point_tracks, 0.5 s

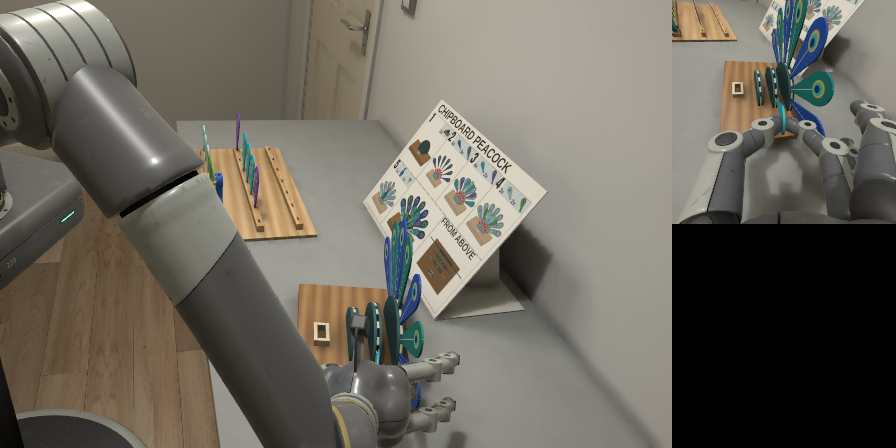R 54 199 774, 22 -2 97, 97 9 -22, 0, tips 0 -13 175, 30 95 176, 0 8 177, -30 95 176. Base. Camera 694, 11 -84 -53
0: (359.3, 401.8, 0.657)
1: (368.3, 371.9, 0.776)
2: (383.2, 374.1, 0.772)
3: (0.000, -0.013, 0.175)
4: (0.030, 0.095, 0.176)
5: (0.000, 0.008, 0.177)
6: (-0.030, 0.095, 0.176)
base: (0.000, 0.000, 0.000)

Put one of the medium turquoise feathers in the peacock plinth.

0: (358.3, 397.3, 0.665)
1: (367.4, 368.6, 0.785)
2: (382.1, 370.7, 0.780)
3: (0.000, -0.005, 0.171)
4: (0.030, 0.096, 0.176)
5: (0.000, -0.006, 0.171)
